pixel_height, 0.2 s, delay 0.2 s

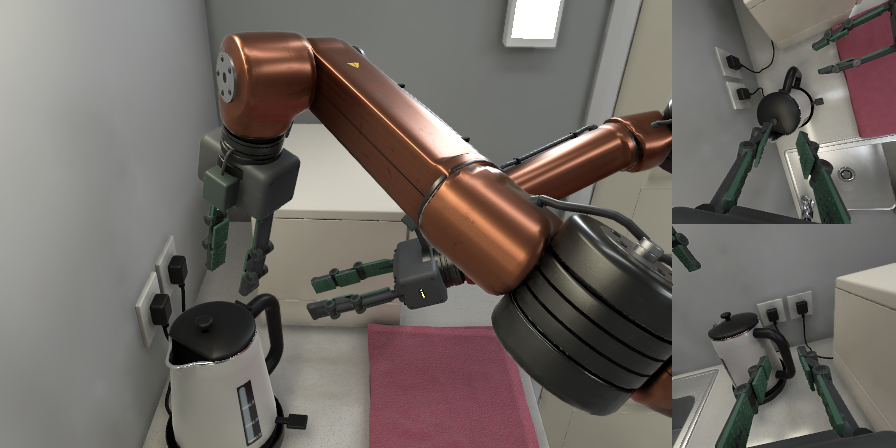R -17 612 736, -93 37 9, 8 -4 100, 46. L -126 464 614, -21 96 15, 78 26 -56, 44. Camera 811, 0 55 84, 100 0 0

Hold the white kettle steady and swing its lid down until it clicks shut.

R324294199500500500500 L233264348500500499500
